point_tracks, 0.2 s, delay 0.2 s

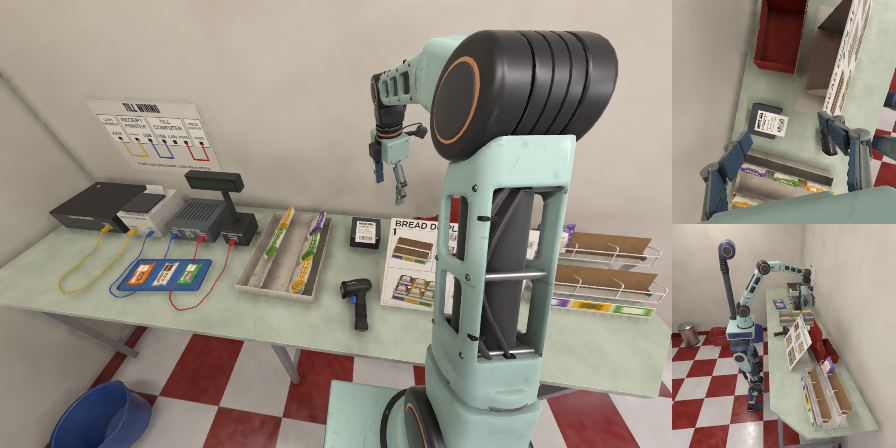R 163 -107 686, 18 65 74, 35 66 -67, 110. Base. Camera 725, 0 -72 -70
0: (388.1, 153.7, 0.598)
1: (378.1, 177.1, 0.729)
2: (399.8, 200.7, 0.643)
base: (0.000, 0.000, 0.000)

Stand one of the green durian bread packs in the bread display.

0: (347.1, 164.6, 0.626)
1: (345.0, 186.1, 0.757)
2: (355.0, 211.0, 0.666)
